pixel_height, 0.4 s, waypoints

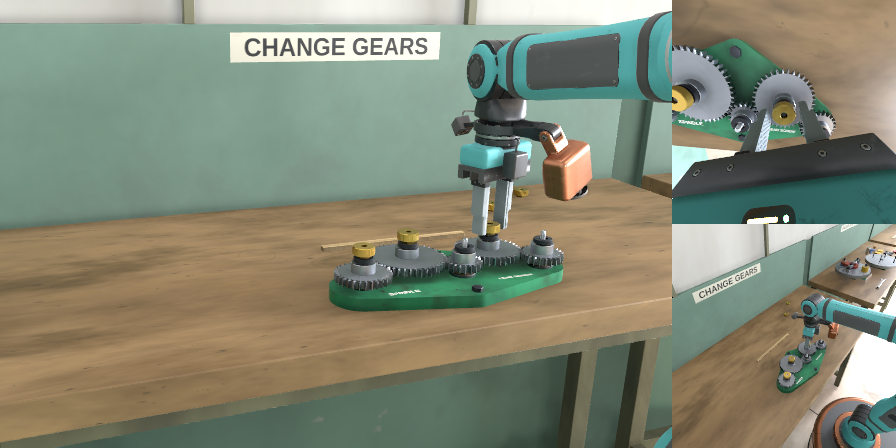R 236 331 1062, 0 100 0, 75 0 66, 40. Base. Camera 408, 1 30 95, 100 -2 0

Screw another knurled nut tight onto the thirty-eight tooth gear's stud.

R489222077500383500500 B500500500
